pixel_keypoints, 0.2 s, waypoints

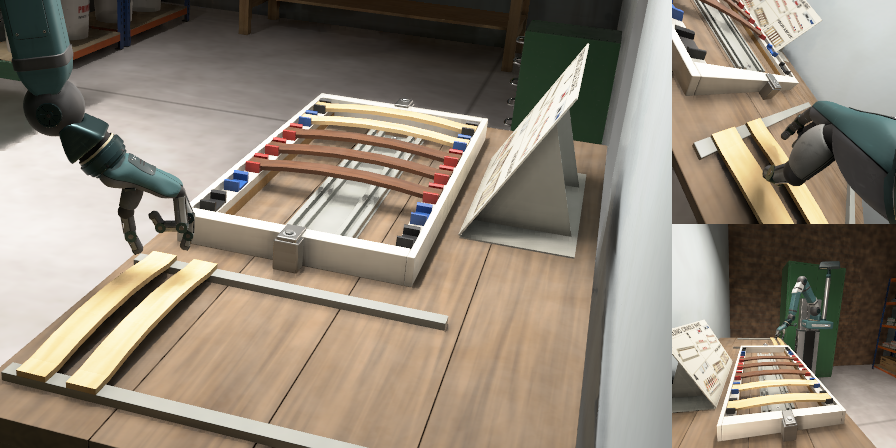R -243 26 1328, 3 92 38, 99 -8 9, 32, tips 15 14 124, 15 79 125, 6 43 74. Base. Camera 649, 7 -91 -40

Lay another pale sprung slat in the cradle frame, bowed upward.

R279445448270564460303569452t500500500i500500500m500500500 B499500500
